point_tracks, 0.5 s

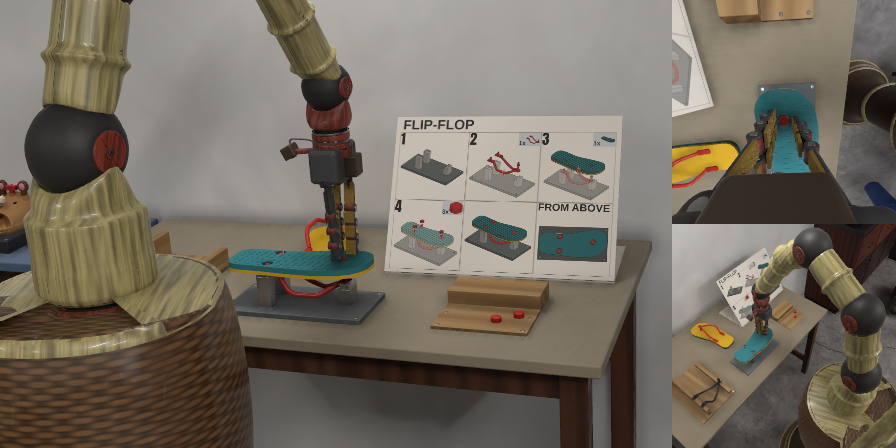R 7 38 1919, 8 95 30, -38 31 -87, 25. Camera 723, -8 -95 -30
0: (333.6, 177.6, 1.883)
1: (344.3, 240.8, 1.938)
2: (334.4, 249.4, 1.899)

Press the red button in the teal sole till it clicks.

0: (333.7, 176.8, 1.882)
1: (341.7, 242.4, 1.927)
2: (337.3, 246.2, 1.910)
